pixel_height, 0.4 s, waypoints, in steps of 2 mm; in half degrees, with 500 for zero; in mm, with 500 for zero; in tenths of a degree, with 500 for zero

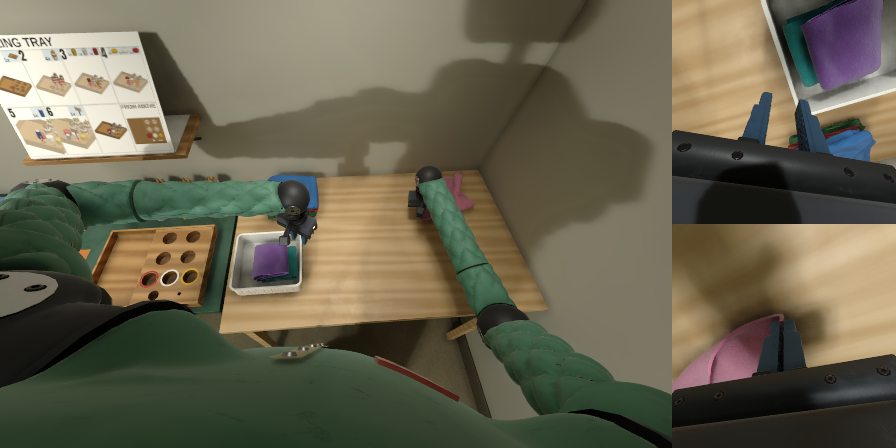R 345 871 620, 12 99 -1, -98 13 14, 2. L -116 716 416, -3 100 2, -88 -4 46, 28. Base. Camera 1678, 0 84 55, 100 0 0

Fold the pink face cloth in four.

R409219403500498500498 L303237481501524501501
